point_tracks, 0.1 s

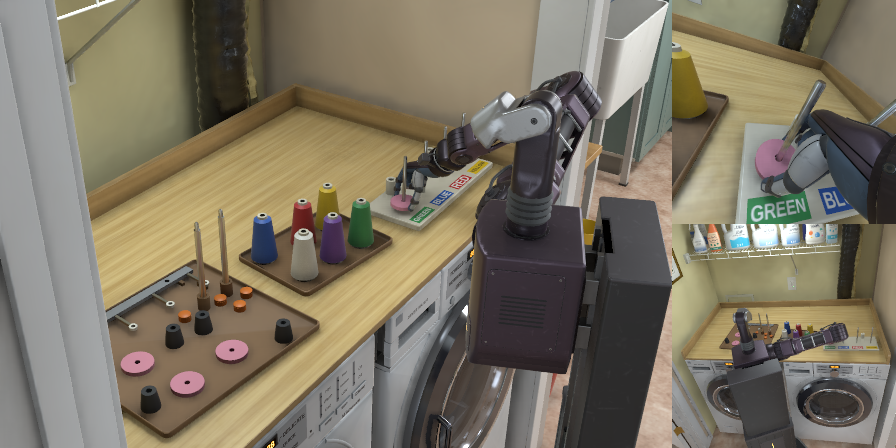R 150 -55 2042, -34 87 35, -44 -48 76, 35, tips 12 6 105, 12 69 105, 5 38 53, -8 35 47, -18 35 43. Base. Camera 1054, 0 -85 -52
0: (423.1, 149.0, 2.000)
1: (409.1, 203.7, 2.021)
2: (396.7, 192.3, 2.063)
3: (0.012, 0.006, 0.105)
4: (0.012, 0.069, 0.105)
5: (0.005, 0.038, 0.053)
6: (-0.008, 0.035, 0.047)
7: (-0.018, 0.035, 0.043)
base: (0.000, 0.000, 0.000)

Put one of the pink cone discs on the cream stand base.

0: (422.4, 153.1, 2.004)
1: (406.8, 206.1, 2.031)
2: (397.9, 197.8, 2.062)
3: (0.013, 0.022, 0.104)
4: (0.014, 0.054, 0.103)
